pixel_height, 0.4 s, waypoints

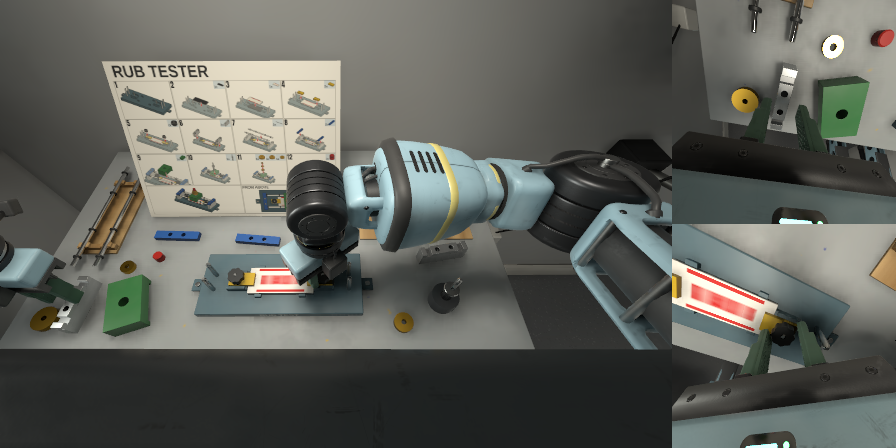R -22 464 206, 0 100 0, 79 0 61, 34. L -458 453 163, -1 100 0, 100 1 -1, 33. Base. Head 0 56. Camera 514, 0 83 56, 100 0 0

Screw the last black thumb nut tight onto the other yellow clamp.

R322273050500398500500 B500501500 E500500
